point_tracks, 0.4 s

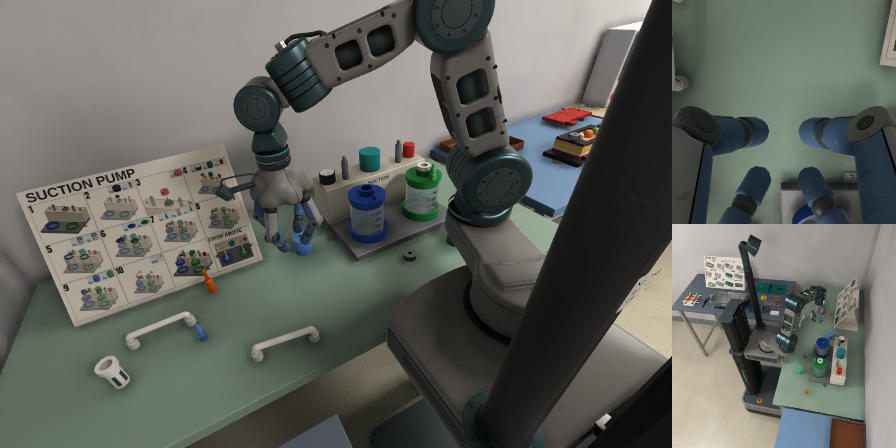R -92 23 641, 10 80 59, 31 -59 75, 41, tips 0 -30 158, 29 0 157, 0 30 157, -29 0 157. Base. Camera 534, -9 -80 -59
0: (278.3, 182.5, 0.571)
1: (283.7, 243.4, 0.619)
2: (296.1, 225.2, 0.664)
3: (0.000, -0.030, 0.158)
4: (0.029, 0.000, 0.157)
5: (0.000, 0.030, 0.157)
6: (-0.029, 0.000, 0.157)
base: (0.000, 0.000, 0.000)

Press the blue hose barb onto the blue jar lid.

0: (224.9, 220.4, 0.542)
1: (234.4, 281.2, 0.590)
2: (250.9, 259.7, 0.635)
5: (0.000, 0.029, 0.157)
